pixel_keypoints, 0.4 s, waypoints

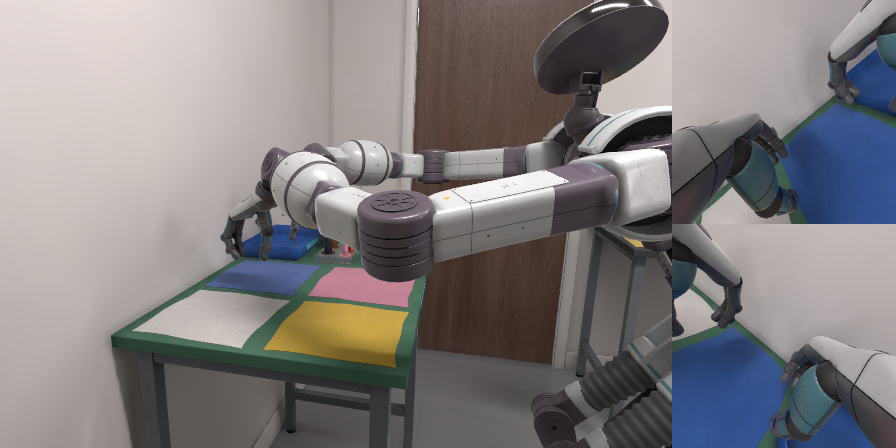R -170 32 1343, 0 98 20, -100 -1 6, 53, tips 21 21 153, 29 94 154, 6 95 154. L -221 73 1153, 0 98 21, 91 9 -39, 53, tips 21 -21 153, 30 -95 155, 6 -95 155. Base. Camera 413, 0 -98 -21

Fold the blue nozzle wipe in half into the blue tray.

R443492513457549512431549513t500500500i500500500m500500500 L414515514429585512403578515t500500500i500500500m500500500 B500500500
